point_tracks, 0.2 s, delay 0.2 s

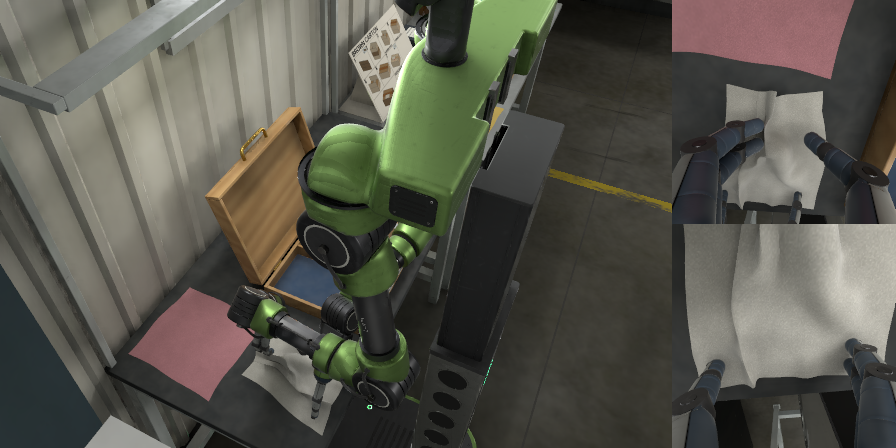R -17 402 1467, 0 69 73, 45 -65 61, 126, tips 0 -75 146, 12 73 147, -12 73 147. L -158 287 1499, 0 69 73, 45 -65 62, 43, tips 0 31 145, 12 -30 146, -12 -30 146. Base. Camera 1357, 0 -69 -73
0: (327.4, 361.3, 1.380)
1: (313.9, 411.8, 1.423)
2: (341.4, 363.2, 1.512)
3: (0.000, -0.075, 0.146)
4: (0.012, 0.073, 0.147)
5: (-0.012, 0.073, 0.147)
10: (268.2, 309.7, 1.412)
11: (278.4, 328.1, 1.519)
12: (265.5, 347.5, 1.480)
13: (0.000, 0.031, 0.145)
14: (0.012, -0.030, 0.146)
15: (-0.012, -0.030, 0.146)
base: (0.000, 0.000, 0.000)

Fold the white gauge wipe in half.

0: (328.1, 358.2, 1.374)
1: (314.5, 408.9, 1.416)
2: (342.0, 360.4, 1.505)
3: (0.000, -0.074, 0.146)
4: (0.012, 0.074, 0.146)
10: (264.2, 316.5, 1.408)
11: (273.4, 336.5, 1.511)
12: (263.2, 351.9, 1.480)
13: (0.000, 0.023, 0.145)
14: (0.012, -0.022, 0.146)
15: (-0.012, -0.022, 0.146)
